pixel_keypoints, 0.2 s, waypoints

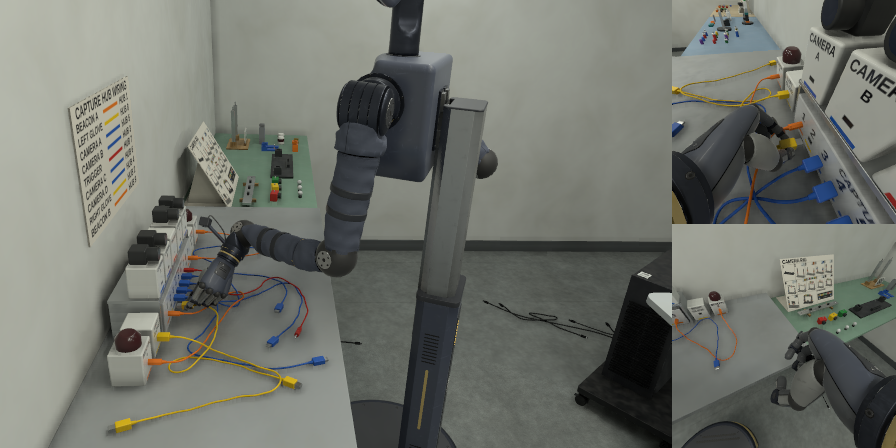R 57 -193 1799, -38 92 -3, -76 -29 58, 17, tips 17 24 106, 17 69 108, 6 43 74, -10 40 66, -21 39 60. L -368 198 1343, -65 72 25, -9 -40 91, 0, tips 16 -36 124, 16 -61 125, 5 -40 64, -9 -38 59, -20 -38 54. Base. Camera 776, 5 -92 -40

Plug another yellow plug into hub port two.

R529364500521415498511410501t500500500i499500500m500500499r500500500l500500499 L379566502351613501350619502t504460477i508538477m500500500r500500500l501500500 B500500500
